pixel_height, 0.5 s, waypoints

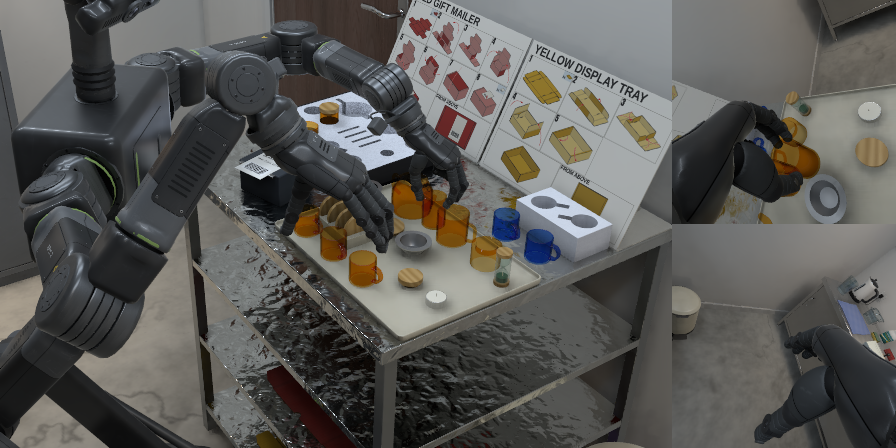R 0 622 975, 0 100 0, 99 0 -13, 96, tips 15 -12 123, 21 106 124, 4 106 125, -13 107 122, -28 104 102. L 186 892 1510, 1 100 0, -92 1 39, 38, tips 15 -19 124, 23 -72 125, 6 -72 125, -10 -41 58, -21 -40 52. Base. Camera 1036, 0 53 85, 100 0 0

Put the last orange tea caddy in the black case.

R334228415 L407153175500493501485t501486497i499506499m500506498r500499498l500499499 B500500500
